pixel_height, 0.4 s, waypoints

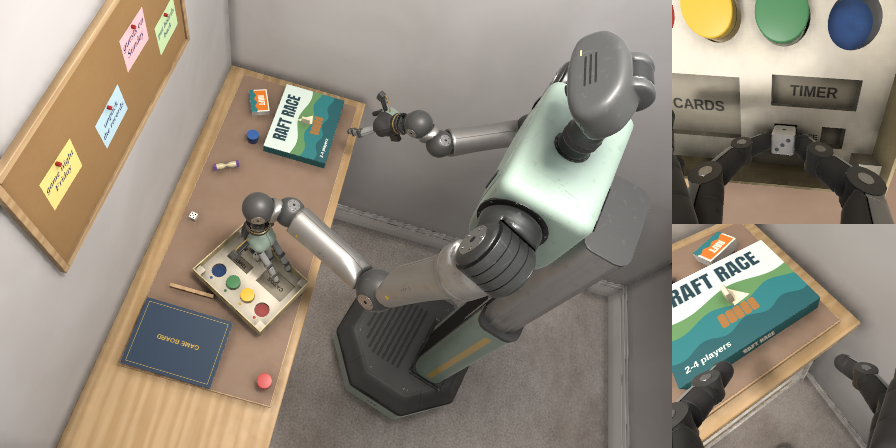R 268 1281 993, -49 71 51, 72 0 69, 90, tips 0 -55 145, 23 101 131, 0 53 147, -23 101 131. L -28 1354 572, 1 100 -8, -74 6 67, 17, tips 0 17 145, 23 -94 136, 0 -17 147, -23 -94 136. Base. Camera 1408, 12 89 44, 99 -14 0

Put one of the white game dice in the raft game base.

R364121127501500500501t500500500i500502498m500500500r500502498 L256253049500500500485t500496499i500500500m500505498r500500500
